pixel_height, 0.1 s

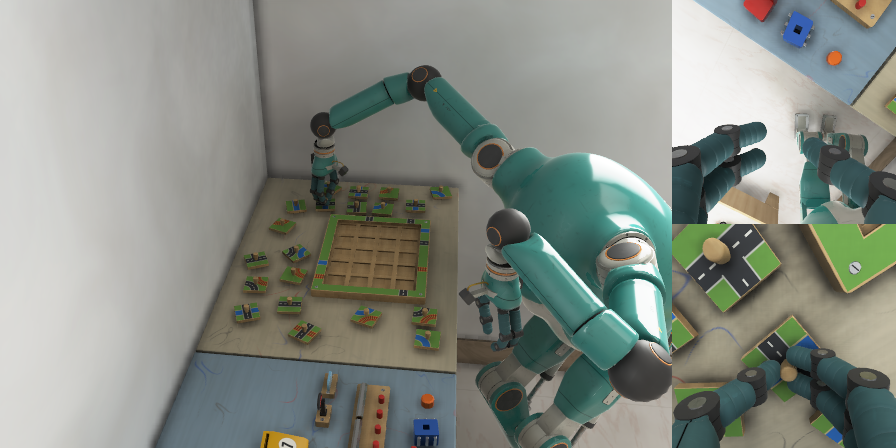R -55 1174 1863, 0 100 0, -62 0 -78, 3, tips 0 -10 146, 12 10 147, -12 10 147. L 272 959 1037, 0 100 -1, -37 1 93, 27, tips 0 23 145, 12 -21 146, -12 -21 146. Base. Camera 1199, -1 56 83, 100 2 0

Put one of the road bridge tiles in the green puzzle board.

R325196026500500500497t500502499i500498499m500497499 L494334240500500500501t500500500i500500500m500500500 B500500500
